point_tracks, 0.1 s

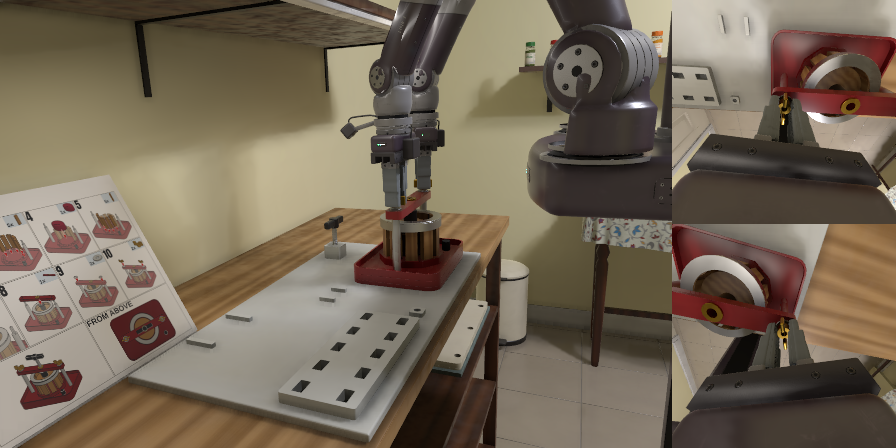R 193 -92 1144, 5 97 23, 2 -24 97, 17. L 113 -47 978, 6 97 23, 53 -23 81, 17. Base. Camera 1222, -5 -97 -24
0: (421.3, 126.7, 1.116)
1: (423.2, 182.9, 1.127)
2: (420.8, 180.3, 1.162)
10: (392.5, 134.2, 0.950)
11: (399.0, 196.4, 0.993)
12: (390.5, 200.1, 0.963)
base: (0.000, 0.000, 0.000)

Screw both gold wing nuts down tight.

0: (420.9, 126.2, 1.116)
1: (429.8, 183.0, 1.115)
2: (414.0, 179.3, 1.174)
10: (392.2, 134.1, 0.950)
11: (394.6, 194.8, 1.010)
12: (393.1, 201.7, 0.947)
base: (0.000, 0.000, -0.001)
